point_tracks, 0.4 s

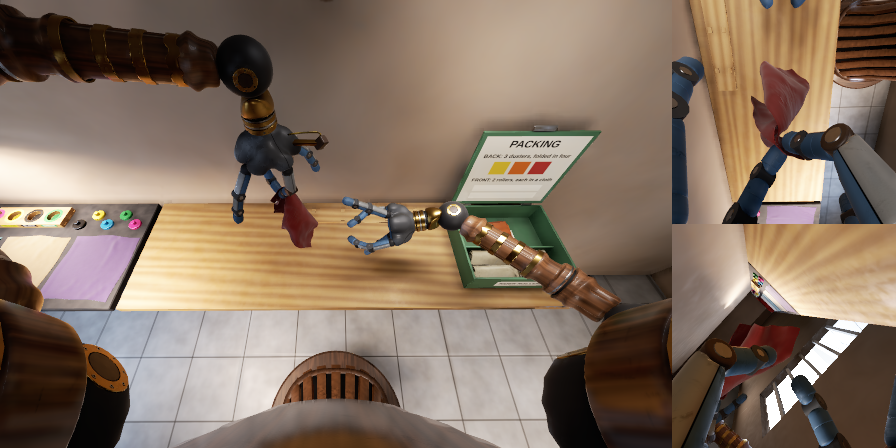R 52 21 786, -96 16 23, 0 83 -56, 31, tips 0 -25 179, 146 0 158, 0 25 178, -146 0 157. L -137 -82 629, 0 55 83, 69 60 -40, 0, tips 0 11 175, 115 0 177, 0 -9 174, -116 0 177. Base. Head 0 56. Camera 872, 0 -56 -83
0: (392.1, 224.0, 0.758)
1: (351.9, 223.2, 0.800)
2: (352.5, 237.2, 0.772)
3: (0.000, -0.025, 0.179)
4: (0.146, 0.000, 0.158)
5: (0.000, 0.025, 0.178)
6: (-0.146, 0.000, 0.157)
10: (267.9, 150.5, 0.529)
11: (281.3, 191.6, 0.625)
12: (276.3, 187.1, 0.633)
13: (0.000, 0.011, 0.175)
14: (0.115, 0.000, 0.177)
15: (0.000, -0.009, 0.174)
16: (-0.116, 0.000, 0.177)
base: (0.000, 0.000, 0.000)
head: (-0.001, 0.978)

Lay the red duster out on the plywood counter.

0: (386.2, 228.0, 0.763)
1: (345.9, 225.5, 0.797)
2: (346.3, 239.7, 0.769)
3: (0.000, -0.026, 0.179)
5: (0.000, 0.026, 0.178)
10: (267.5, 144.0, 0.526)
11: (280.2, 186.8, 0.621)
12: (276.8, 181.6, 0.630)
13: (0.000, -0.003, 0.167)
15: (0.000, 0.012, 0.161)
